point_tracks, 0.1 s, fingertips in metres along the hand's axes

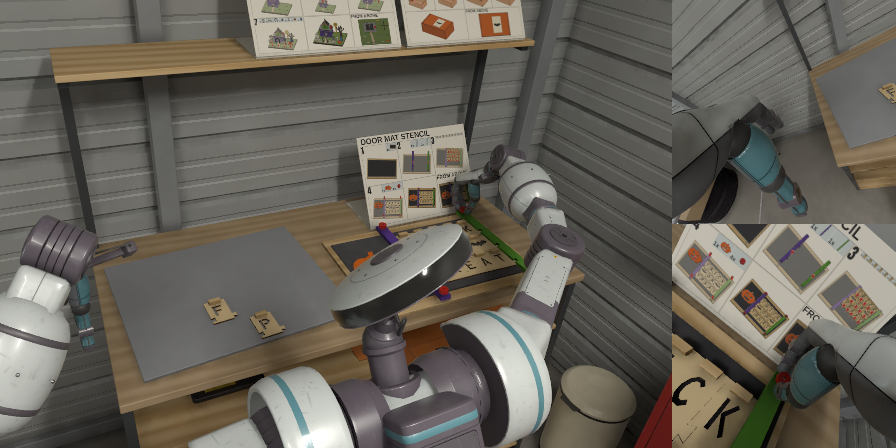R 434 -57 1984, -5 85 52, -56 -46 69, 15, tips 22 40 153, 30 77 154, 6 74 154. L -470 170 1041, -6 85 52, 65 43 -62, 119, tips 21 14 152, 30 -130 154, 6 -130 154. Base. Camera 1021, 6 -85 -53
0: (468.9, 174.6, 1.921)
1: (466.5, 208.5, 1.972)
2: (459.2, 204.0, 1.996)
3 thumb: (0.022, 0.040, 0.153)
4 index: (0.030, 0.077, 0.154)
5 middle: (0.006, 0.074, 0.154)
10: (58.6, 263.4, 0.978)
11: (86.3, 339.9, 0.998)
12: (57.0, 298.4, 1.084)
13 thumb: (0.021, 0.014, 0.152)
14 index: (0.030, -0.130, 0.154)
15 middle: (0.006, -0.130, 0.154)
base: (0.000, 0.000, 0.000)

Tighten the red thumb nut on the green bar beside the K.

0: (469.0, 174.7, 1.922)
1: (464.7, 207.6, 1.978)
2: (461.1, 204.9, 1.993)
3 thumb: (0.025, 0.064, 0.144)
4 index: (0.030, 0.059, 0.148)
5 middle: (0.006, 0.068, 0.151)
10: (58.7, 263.3, 0.978)
11: (86.4, 339.8, 0.998)
12: (57.1, 298.2, 1.084)
